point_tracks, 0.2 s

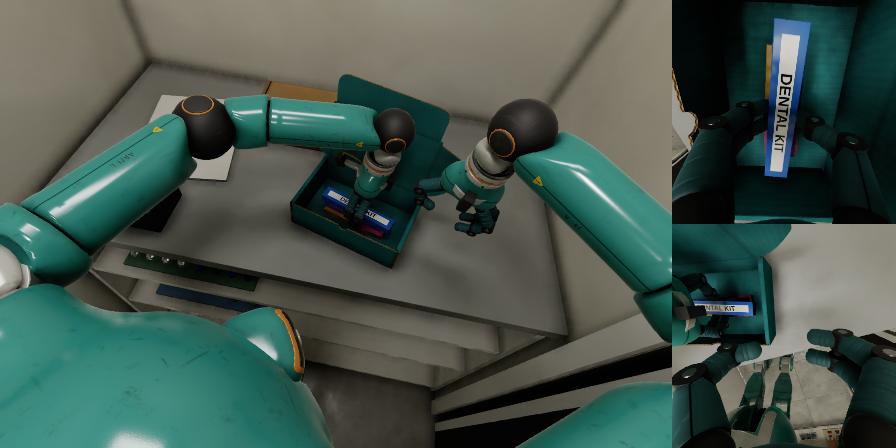R 191 -15 615, -10 39 91, 88 46 -10, 44, tips 0 -31 129, 12 30 131, -12 30 131. L 52 -37 772, -18 50 85, 46 -72 52, 25, tips 0 19 145, 12 -22 147, -12 -24 146. Base. Camera 667, 7 -55 -83
0: (474.3, 180.4, 0.505)
1: (426.4, 206.4, 0.618)
2: (459.5, 223.0, 0.611)
3: (0.000, -0.031, 0.129)
4: (0.012, 0.030, 0.131)
5: (-0.012, 0.030, 0.131)
10: (373.3, 173.0, 0.670)
11: (362.6, 199.5, 0.784)
12: (354.0, 213.6, 0.760)
13: (0.000, 0.019, 0.145)
14: (0.012, -0.022, 0.147)
15: (-0.012, -0.024, 0.146)
base: (0.000, 0.000, 0.000)

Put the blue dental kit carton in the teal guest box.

0: (474.2, 180.5, 0.505)
1: (426.4, 206.4, 0.619)
2: (459.4, 223.0, 0.612)
3: (0.000, -0.032, 0.130)
10: (373.1, 173.4, 0.672)
11: (361.0, 202.1, 0.781)
12: (355.3, 211.5, 0.766)
13: (0.000, 0.009, 0.141)
14: (0.012, -0.011, 0.144)
15: (-0.012, -0.019, 0.145)
